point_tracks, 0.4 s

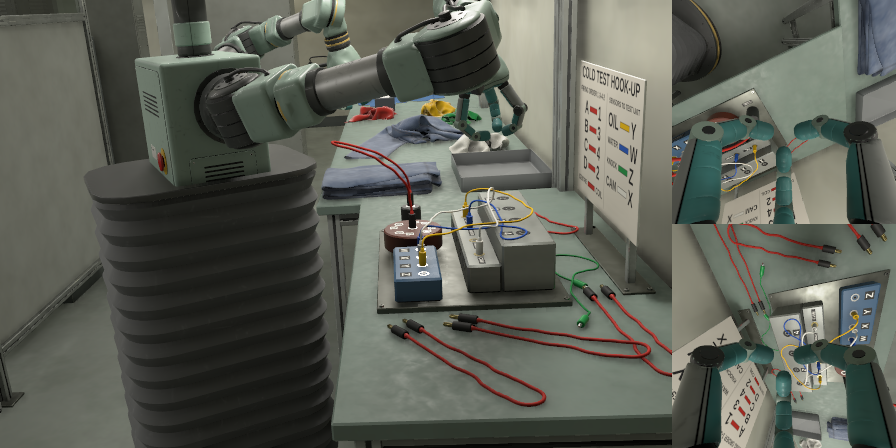R 283 -156 1239, 33 88 34, -66 -4 75, 25, tips 0 -21 133, 18 10 133, -18 10 133. L 51 -294 1753, 29 86 42, -9 -41 91, 25, tips 0 21 133, 18 -11 133, -18 -10 132. Base. Camera 561, -8 -95 -29
0: (478.8, 68.9, 1.198)
1: (507.4, 133.6, 1.222)
2: (485.9, 134.9, 1.256)
3: (0.000, -0.021, 0.133)
4: (0.018, 0.010, 0.133)
5: (-0.018, 0.010, 0.133)
10: (341.8, 58.1, 1.702)
11: (354.6, 102.1, 1.773)
12: (356.6, 106.9, 1.732)
13: (0.000, 0.021, 0.133)
14: (0.018, -0.011, 0.133)
15: (-0.018, -0.010, 0.132)
base: (0.000, 0.000, 0.000)

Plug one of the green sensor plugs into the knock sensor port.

0: (479.1, 69.2, 1.196)
1: (507.8, 134.0, 1.220)
2: (486.2, 135.3, 1.254)
5: (-0.019, 0.010, 0.133)
10: (341.9, 57.9, 1.700)
11: (354.7, 101.9, 1.771)
12: (356.8, 106.7, 1.730)
13: (0.000, 0.021, 0.132)
14: (0.018, -0.011, 0.132)
15: (-0.018, -0.011, 0.132)
base: (-0.041, -0.067, -0.057)
